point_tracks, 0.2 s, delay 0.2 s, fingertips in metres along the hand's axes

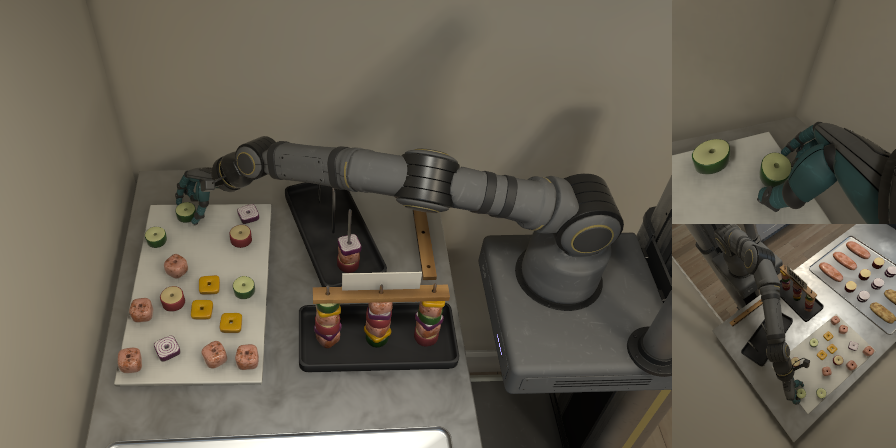R -282 -28 1398, -41 80 45, -60 -60 53, 32, tips 13 9 104, 12 70 105, 5 36 62. Base. Camera 1055, 1 -66 -75
0: (207.5, 155.5, 1.345)
1: (193.2, 216.6, 1.385)
2: (179.8, 200.4, 1.412)
3 thumb: (0.013, 0.009, 0.104)
4 index: (0.012, 0.070, 0.105)
5 middle: (0.005, 0.036, 0.062)
base: (0.000, 0.000, 0.000)

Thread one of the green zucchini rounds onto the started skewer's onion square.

0: (207.7, 156.2, 1.345)
1: (192.4, 216.1, 1.387)
2: (180.9, 202.2, 1.410)
3 thumb: (0.013, 0.014, 0.104)
4 index: (0.012, 0.065, 0.105)
